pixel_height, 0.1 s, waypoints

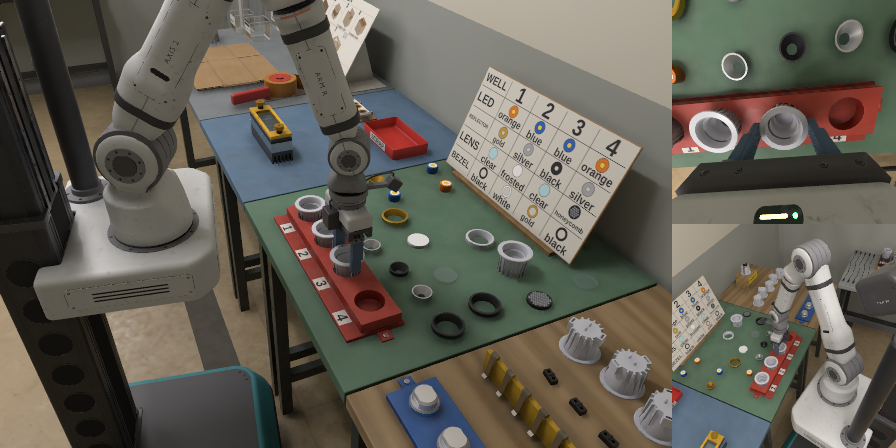R 25 663 834, 0 100 0, 39 0 -92, 66. Base. Camera 727, 0 58 82, 100 -1 0

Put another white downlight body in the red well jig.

R346254062500501499494
